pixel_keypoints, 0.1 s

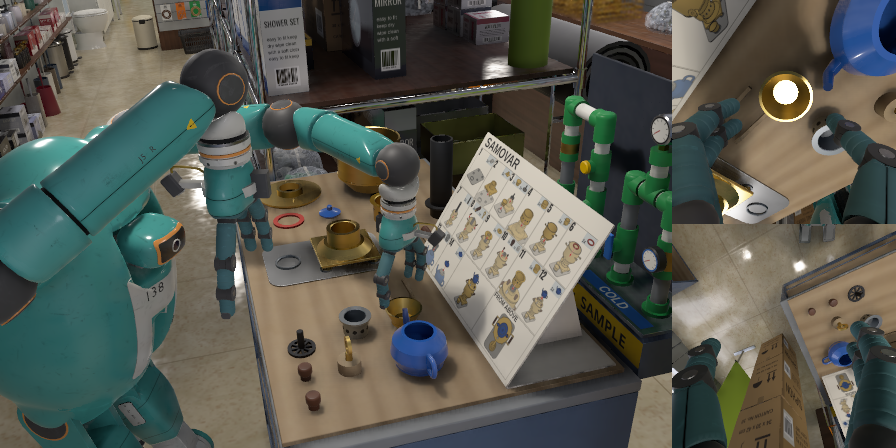R -114 57 801, 7 88 46, 14 -47 87, 126, tips 0 -75 146, 12 74 147, -12 74 147. L 114 110 1162, 6 88 47, -57 41 -71, 87, tips 0 53 146, 12 -52 147, -12 -52 147. Base. Camera 727, -7 -88 -46

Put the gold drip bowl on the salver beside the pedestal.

R394434501 L564512498549623497580577499t500499500i500499500m500500500 B500500500
